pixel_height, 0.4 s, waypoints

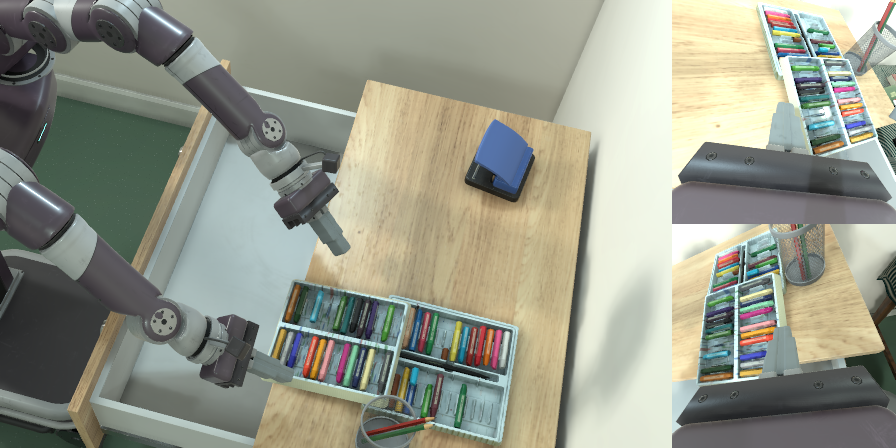R 3 1248 535, 80 59 -9, -22 15 -96, 0. L 90 1243 761, 60 57 -56, -58 -17 -80, 0. Camera 1490, 6 84 54, 100 -7 0

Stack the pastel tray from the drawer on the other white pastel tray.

R245319231488503507500 L298218265513494528501
